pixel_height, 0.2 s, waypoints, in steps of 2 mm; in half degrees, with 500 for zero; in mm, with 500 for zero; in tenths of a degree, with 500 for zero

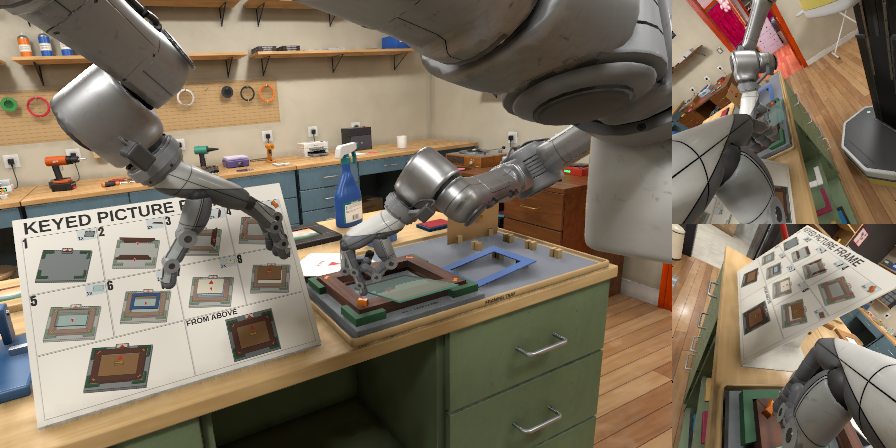R 28 330 754, -5 100 1, -99 -5 16, 0, tips 23 48 87, 19 51 134, 6 47 81, -11 43 71. L -149 198 541, 0 100 0, -79 0 -61, 104, tips 7 24 126, 25 -126 126, 7 -127 126, -11 -127 123. Base. Camera 1266, -2 26 96, 100 7 0

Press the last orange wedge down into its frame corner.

R363291464500500500500t500500500i500500500m500500500r500500500 L229268534500500500499t500501500i501500499m500500500r500499500 B500500500
